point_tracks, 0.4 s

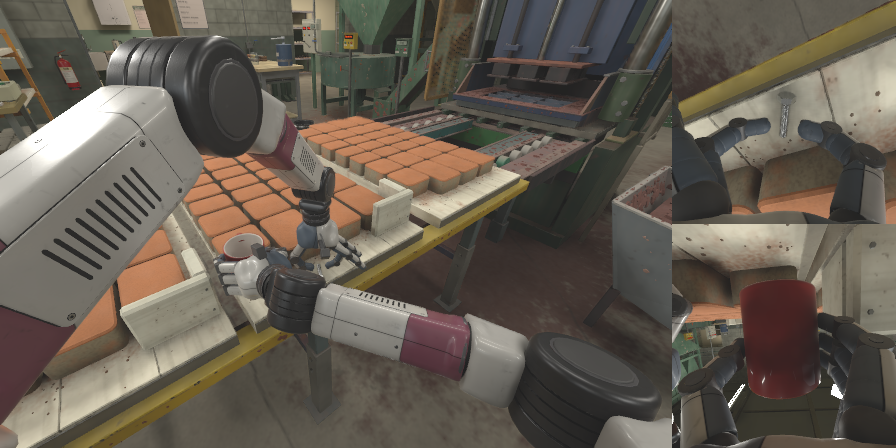R -183 76 578, -55 -12 82, -80 33 -49, 71, tips 0 -47 145, 23 40 147, 0 42 147, -23 41 147. L -40 110 694, 2 83 56, -99 11 -13, 26, tips 0 23 129, 23 -102 129, 0 -21 131, -23 -103 129. Camera 1285, 0 -82 -57
0: (266.7, 275.7, 0.479)
1: (266.7, 251.2, 0.601)
2: (224.1, 268.9, 0.556)
3: (0.000, -0.047, 0.145)
4: (0.023, 0.040, 0.147)
5: (0.000, 0.042, 0.147)
6: (-0.023, 0.041, 0.147)
10: (316.1, 228.0, 0.627)
11: (309.7, 268.8, 0.691)
12: (328.3, 266.3, 0.697)
13: (0.000, 0.023, 0.129)
14: (0.023, -0.102, 0.129)
15: (0.000, -0.021, 0.131)
16: (-0.023, -0.103, 0.129)

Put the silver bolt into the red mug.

0: (266.8, 275.5, 0.479)
1: (263.5, 252.3, 0.597)
2: (227.8, 267.1, 0.559)
3: (0.000, -0.014, 0.139)
4: (0.023, 0.023, 0.145)
5: (0.000, 0.024, 0.144)
6: (-0.023, 0.023, 0.145)
10: (317.5, 235.4, 0.639)
11: (310.5, 274.8, 0.703)
12: (328.8, 272.3, 0.710)
16: (-0.023, -0.102, 0.129)
